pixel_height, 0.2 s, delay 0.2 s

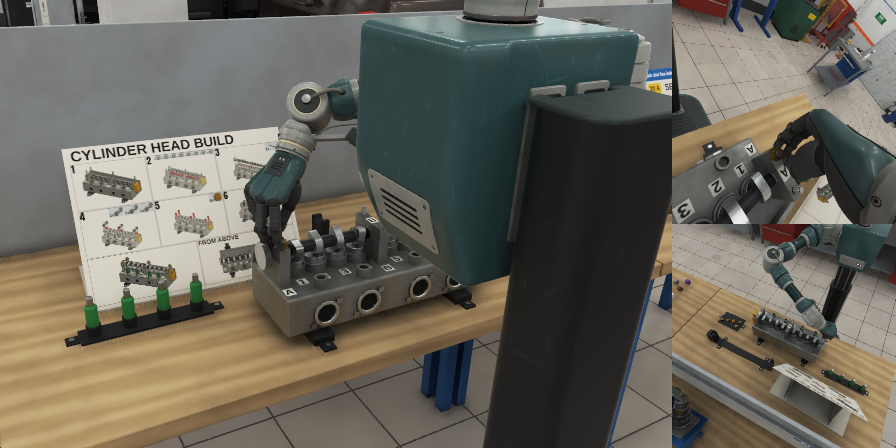R -80 464 951, -1 100 -1, -52 -1 -85, 0, tips 5 47 119, 24 58 126, 4 54 125, -10 42 56, -22 42 51. Base. Camera 640, 1 42 91, 100 -3 0

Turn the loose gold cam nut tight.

R282238175501517500500t513516493i496483493m500484492r500500500l501500500 B500500500
